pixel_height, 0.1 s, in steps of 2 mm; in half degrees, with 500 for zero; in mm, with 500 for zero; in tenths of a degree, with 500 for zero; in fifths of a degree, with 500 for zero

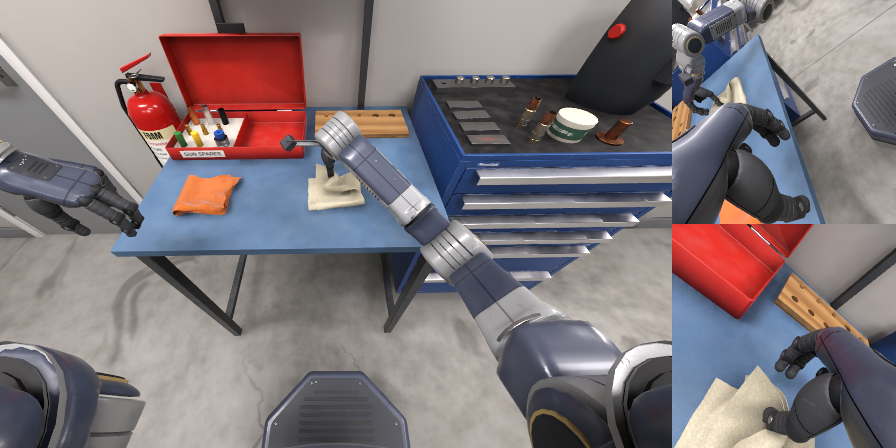R -16 451 556, 0 99 15, -4 -15 99, 41, tips 15 19 124, 24 75 125, 6 75 125, -10 40 66, -21 39 59. L -390 338 254, 0 100 0, -100 0 -9, 65, tips 15 -7 124, 24 -86 125, 7 -87 125, -10 -41 66, -21 -39 59. Base. Head 0 52. Camera 1339, 0 79 61, 100 0 0

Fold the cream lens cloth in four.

R328163449500500500506t500497500i500502500m500502500r500500500l500500499 L106227500500500500499t500499501i500500500m500501501r500500500l500500500
